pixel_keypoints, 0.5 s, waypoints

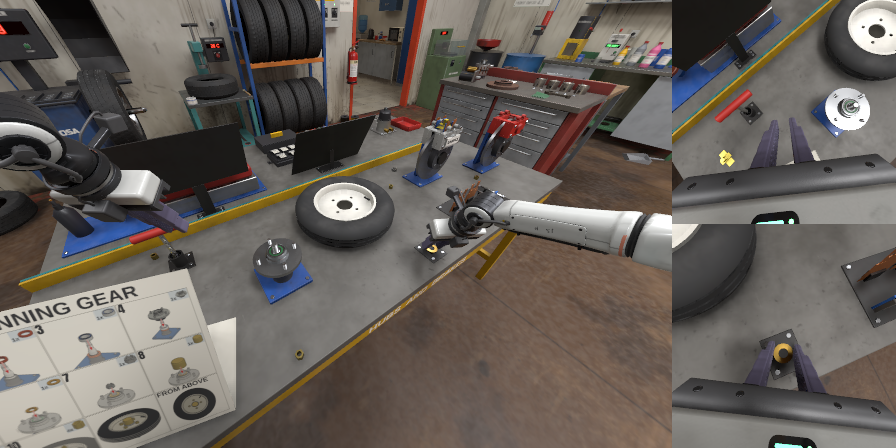R 309 67 718, -3 38 93, 100 -5 5, 35. L -341 3 474, -1 38 92, 100 1 0, 20. Base. Head 0 43. Camera 1365, 0 -73 -68

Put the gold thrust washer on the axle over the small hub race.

R613494418586517432601516431 L291460498349501500330501500 B500500500
